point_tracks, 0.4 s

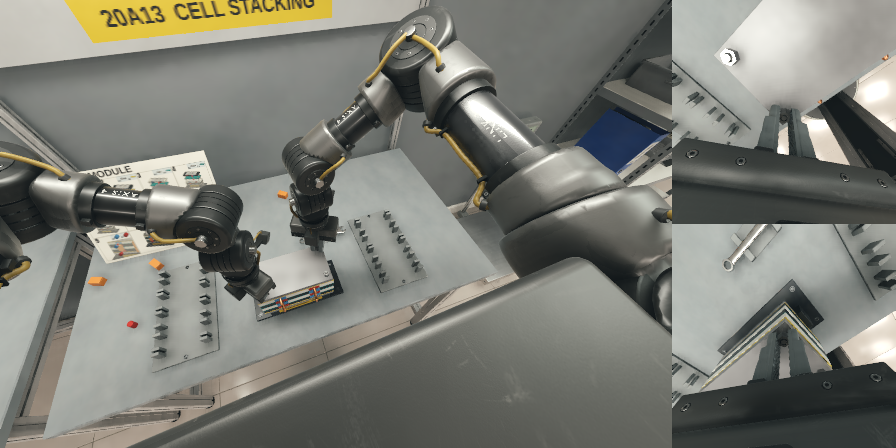R -52 63 673, 0 59 81, 99 14 -10, 12. L -188 169 594, 0 59 81, 84 44 -32, 12. Base. Camera 1602, 0 -59 -81
0: (313.2, 219.7, 0.576)
1: (310.6, 244.8, 0.675)
2: (321.9, 246.6, 0.672)
10: (243.1, 271.4, 0.497)
11: (263.1, 295.9, 0.589)
12: (253.4, 288.9, 0.600)
base: (0.000, 0.000, 0.000)

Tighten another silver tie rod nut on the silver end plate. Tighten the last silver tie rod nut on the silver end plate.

0: (313.2, 219.8, 0.576)
1: (313.7, 243.5, 0.678)
2: (318.8, 247.9, 0.669)
10: (243.1, 272.0, 0.498)
11: (259.1, 296.6, 0.590)
12: (257.3, 289.2, 0.600)
